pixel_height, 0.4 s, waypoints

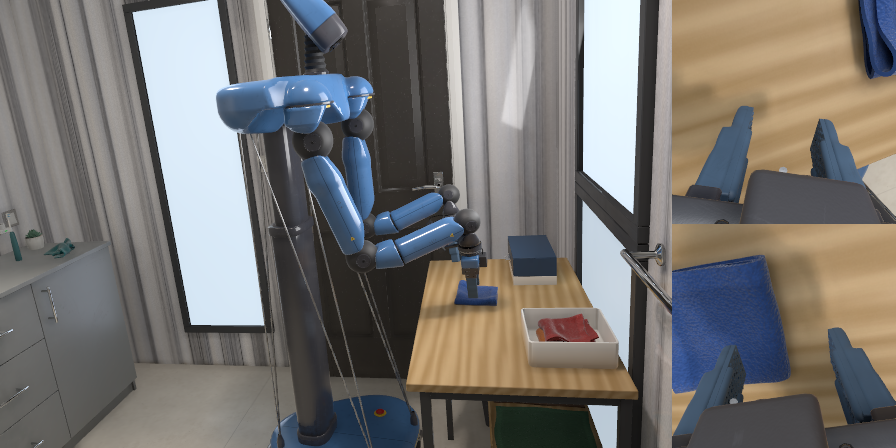R 355 639 1542, 8 98 16, -30 17 -94, 64. L 370 630 1803, 6 96 -27, -65 -17 -74, 45. Base. Camera 712, -3 25 97, 99 11 0

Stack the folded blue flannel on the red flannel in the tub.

R473290048505499502500 L459257082 B500500500
